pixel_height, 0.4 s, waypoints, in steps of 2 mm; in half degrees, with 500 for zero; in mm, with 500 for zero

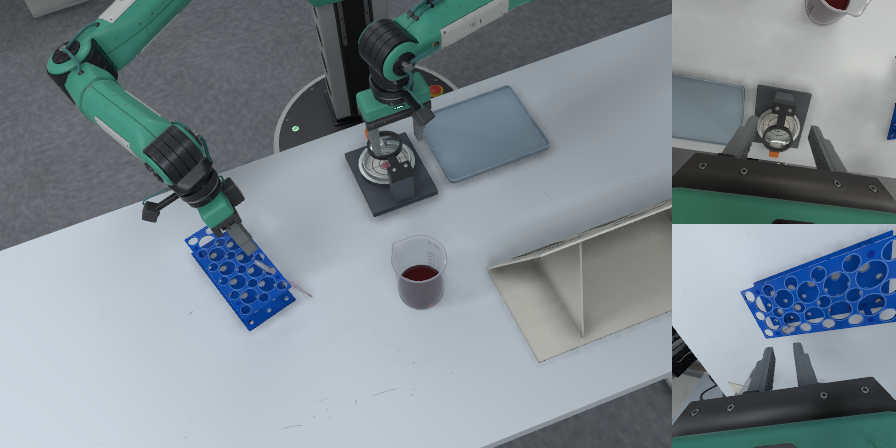R -286 1085 736, 35 92 -18, -39 32 86, 24. L -22 1036 890, 0 100 1, -94 1 -33, 66. Camera 1962, -10 82 57, 99 12 0

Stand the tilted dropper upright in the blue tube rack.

R245245431520545481500
